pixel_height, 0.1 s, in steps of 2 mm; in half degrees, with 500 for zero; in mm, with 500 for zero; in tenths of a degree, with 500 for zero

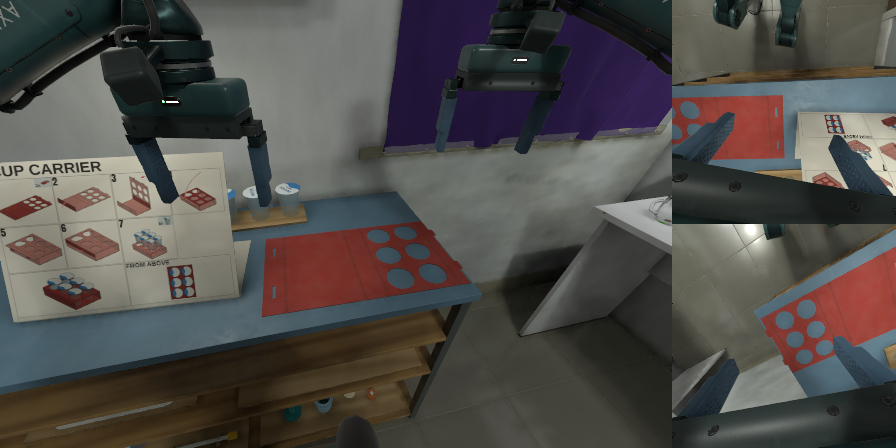R 219 127 381, 0 100 0, -100 0 7, 110. L -147 152 274, 0 100 0, -100 0 6, 110. Base. Camera 1207, 0 59 81, 100 0 0

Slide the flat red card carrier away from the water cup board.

R481142540 L215192528 B520467504
